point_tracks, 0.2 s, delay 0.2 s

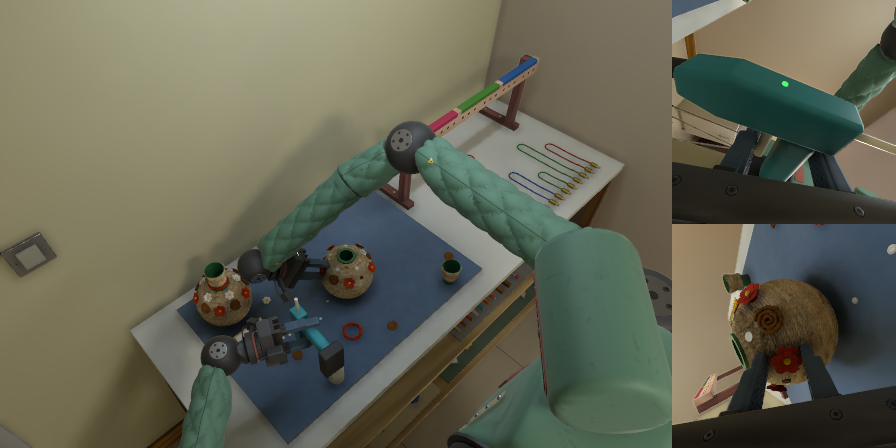R -40 129 1459, 81 10 58, -46 72 52, 36. L -46 236 1156, 96 -23 15, -9 -76 -64, 49. Base. Camera 2083, -4 -66 -75
0: (283.4, 267.0, 1.390)
1: (325.2, 262.3, 1.444)
2: (316.2, 275.9, 1.474)
10: (260.8, 344.2, 1.138)
11: (312.3, 319.8, 1.134)
12: (315.8, 339.3, 1.178)
base: (0.000, 0.000, 0.000)

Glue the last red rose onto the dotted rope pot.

0: (283.1, 266.4, 1.387)
1: (325.0, 261.7, 1.442)
2: (316.0, 275.3, 1.471)
10: (260.8, 344.1, 1.138)
11: (312.3, 319.8, 1.134)
12: (315.7, 339.2, 1.177)
